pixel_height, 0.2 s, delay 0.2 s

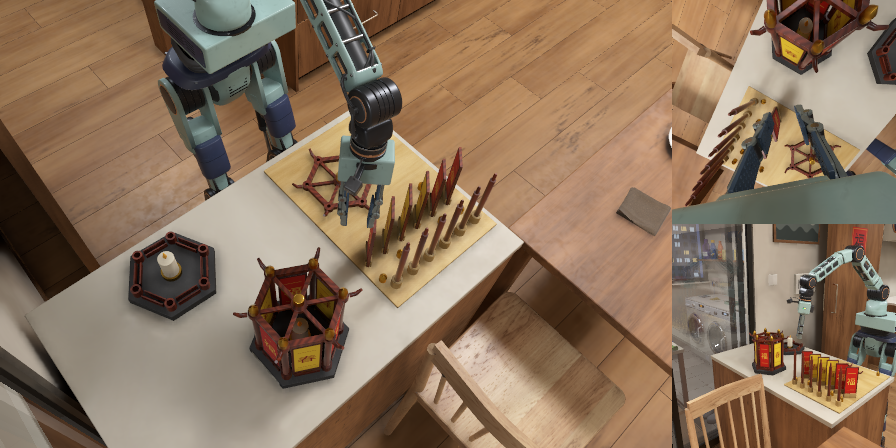R 84 938 597, -2 99 -13, -100 -1 6, 40. Base. Camera 1190, 4 85 52, 100 -4 0

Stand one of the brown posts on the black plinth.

R408214251496499500497 B500500500
